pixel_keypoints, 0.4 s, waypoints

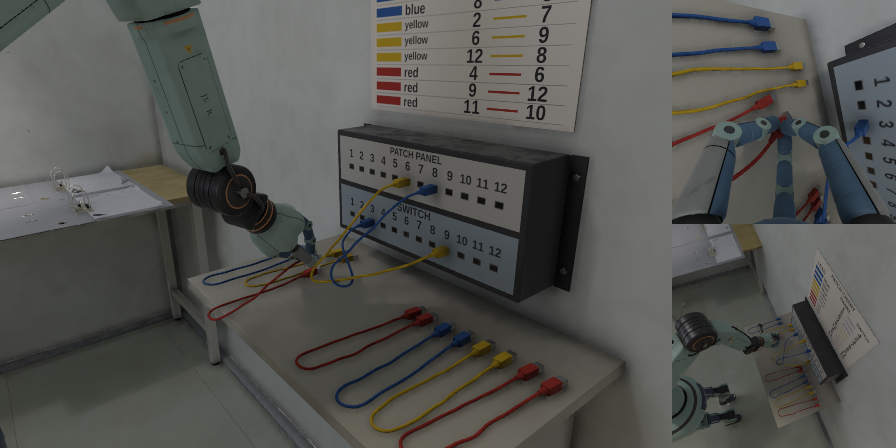R -50 52 897, 45 42 79, 89 -30 -35, 6, tips 0 -14 145, 3 2 145, -13 8 145. Base. Camera 414, -3 -94 -34

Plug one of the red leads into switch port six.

R436498498467541497476536500t500505497i498499499m506494497 B500500500
